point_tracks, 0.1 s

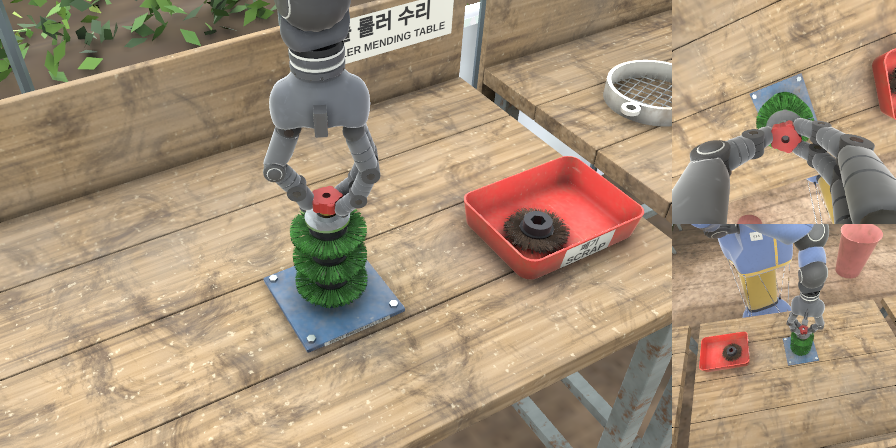R -14 -36 880, 3 74 67, 100 -5 1, 21, tips 0 -23 176, 15 21 177, -15 21 178. Base. Camera 746, -4 -74 -67
0: (319.3, 112.6, 0.800)
1: (307.3, 195.1, 0.880)
2: (340.6, 193.3, 0.881)
3: (0.000, -0.023, 0.176)
4: (0.015, 0.021, 0.177)
5: (-0.015, 0.021, 0.178)
base: (0.000, 0.000, 0.000)

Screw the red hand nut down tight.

0: (319.7, 111.8, 0.800)
1: (314.6, 191.2, 0.884)
2: (334.3, 195.6, 0.877)
3: (0.000, -0.008, 0.171)
4: (0.015, 0.012, 0.175)
5: (-0.015, 0.009, 0.174)
